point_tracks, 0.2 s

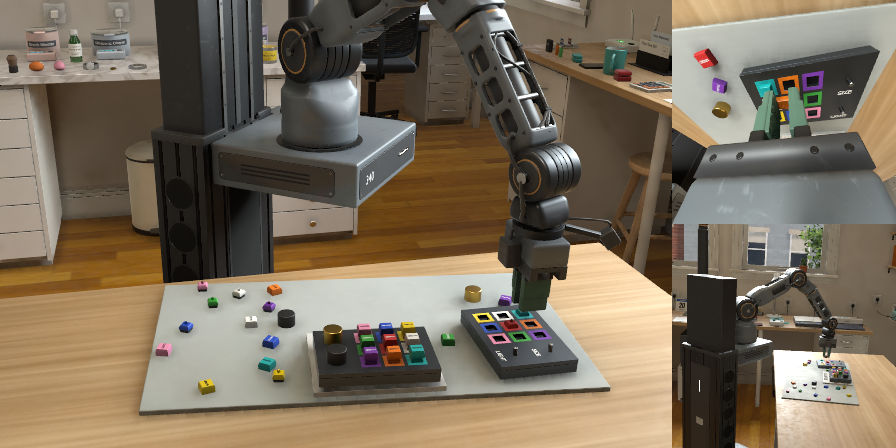R 273 105 1123, -1 92 39, 20 38 -90, 14. Base. Camera 1392, 1 -92 -38
0: (537.8, 218.6, 1.077)
1: (523.3, 291.4, 1.139)
2: (533.3, 302.8, 1.108)
base: (0.000, 0.000, 0.000)

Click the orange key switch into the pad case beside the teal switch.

0: (541.7, 224.2, 1.074)
1: (529.2, 299.4, 1.129)
2: (535.3, 306.2, 1.111)
base: (0.000, 0.000, -0.001)
